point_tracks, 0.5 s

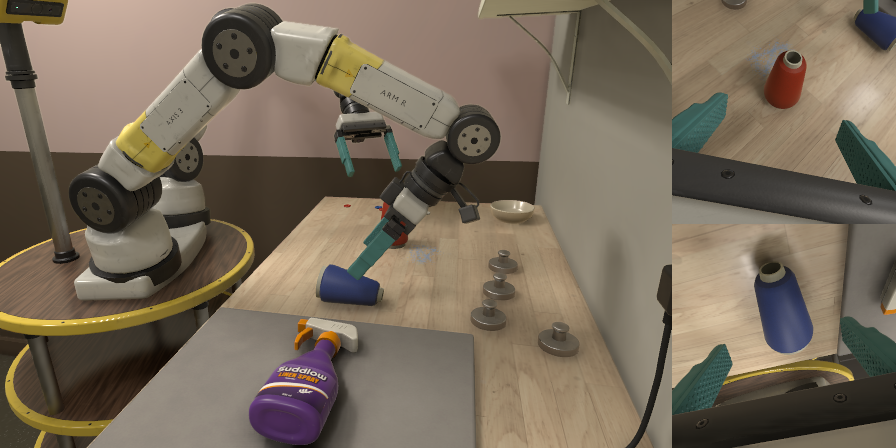R 50 52 804, -56 70 43, -27 34 -90, 110. L 90 -134 1126, 25 90 -36, -94 14 -30, 110. Camera 417, -4 -94 -34
0: (409.2, 202.7, 0.752)
1: (371.9, 239.6, 0.863)
2: (355.7, 270.3, 0.745)
10: (359.7, 124.8, 1.169)
11: (347.5, 169.4, 1.106)
12: (397.8, 163.8, 1.145)

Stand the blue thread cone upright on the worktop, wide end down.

0: (406.7, 219.5, 0.763)
1: (367.5, 251.7, 0.873)
2: (350.8, 283.6, 0.756)
10: (359.6, 125.0, 1.169)
11: (347.4, 169.5, 1.106)
12: (397.8, 164.0, 1.145)
